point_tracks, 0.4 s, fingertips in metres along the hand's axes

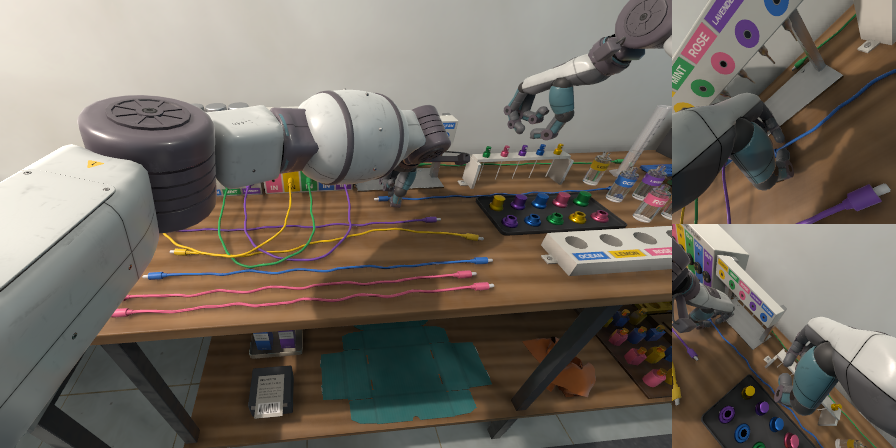R 416 -192 671, -1 79 61, -42 -56 71, 5, tips 24 40 133, 27 76 135, 9 54 93. L 142 -63 805, -15 78 60, 7 62 -78, 4, tips 25 -41 134, 27 -76 135, 8 -55 93. Base. Head -5 38. Camera 1248, 0 -79 -62
0: (550.0, 75.1, 0.597)
1: (531.0, 136.9, 0.662)
2: (521.1, 132.8, 0.680)
3 thumb: (0.024, 0.040, 0.133)
4 index: (0.027, 0.076, 0.135)
5 middle: (0.009, 0.054, 0.093)
10: (402.2, 157.2, 0.732)
11: (390.1, 201.5, 0.796)
12: (388.2, 196.4, 0.814)
13 thumb: (0.025, -0.041, 0.134)
14 index: (0.027, -0.076, 0.135)
15 middle: (0.008, -0.055, 0.093)
base: (0.000, 0.000, 0.000)
head: (-0.080, 0.666)

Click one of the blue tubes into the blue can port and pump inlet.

0: (549.9, 75.3, 0.598)
1: (530.9, 137.0, 0.662)
2: (521.0, 132.9, 0.680)
4 index: (0.026, 0.077, 0.135)
10: (402.5, 158.3, 0.734)
11: (390.1, 202.2, 0.798)
12: (388.5, 197.9, 0.814)
13 thumb: (0.025, -0.048, 0.134)
14 index: (0.027, -0.068, 0.136)
head: (-0.079, 0.666)
